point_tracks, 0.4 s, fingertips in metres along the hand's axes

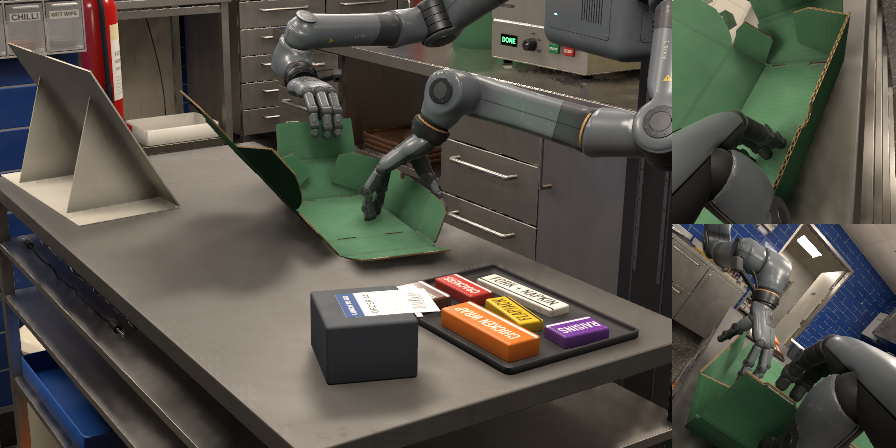R -17 -163 2029, 14 97 -18, 26 -21 -94, 48, tips 17 16 124, 27 80 125, 6 80 125, -16 80 121. L 122 -28 1872, 14 96 25, 95 -5 -32, 96, tips 17 13 122, 29 -106 124, 6 -107 125, -18 -107 121. Base. Camera 1404, -1 -95 -30
0: (317.0, 74.3, 2.050)
1: (321.5, 140.5, 2.061)
2: (330.6, 130.0, 1.997)
3 thumb: (0.017, 0.016, 0.124)
4 index: (0.027, 0.080, 0.125)
5 middle: (0.006, 0.080, 0.125)
6 ring: (-0.016, 0.080, 0.121)
10: (397.3, 138.3, 1.843)
11: (438.8, 204.6, 1.854)
12: (373.5, 208.6, 1.890)
13 thumb: (0.017, 0.013, 0.122)
14 index: (0.029, -0.106, 0.124)
15 middle: (0.006, -0.107, 0.125)
16 ring: (-0.018, -0.107, 0.121)
base: (0.000, 0.000, 0.000)

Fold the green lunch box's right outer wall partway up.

0: (333.2, 46.1, 2.029)
1: (334.9, 112.9, 2.068)
2: (334.6, 107.8, 1.987)
3 thumb: (0.017, 0.007, 0.124)
4 index: (0.027, 0.086, 0.125)
5 middle: (0.006, 0.086, 0.125)
6 ring: (-0.016, 0.086, 0.121)
10: (395.6, 144.2, 1.843)
11: (439.3, 209.3, 1.850)
12: (375.0, 214.9, 1.893)
